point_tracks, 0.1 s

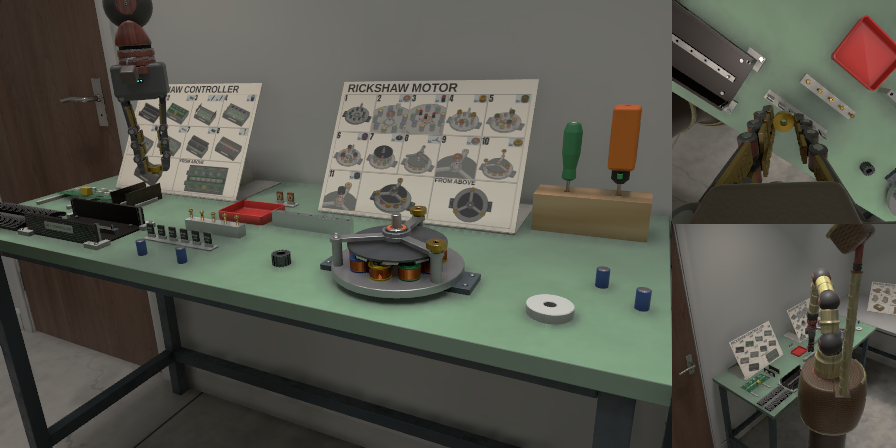R -347 -121 1049, 6 94 33, 98 -11 14, 26. Base. Camera 361, -5 -95 -32
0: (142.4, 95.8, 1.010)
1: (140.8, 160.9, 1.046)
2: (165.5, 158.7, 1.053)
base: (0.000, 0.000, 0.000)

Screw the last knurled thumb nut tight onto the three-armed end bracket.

0: (148.5, 96.8, 0.991)
1: (148.7, 163.2, 1.025)
2: (169.3, 160.9, 1.034)
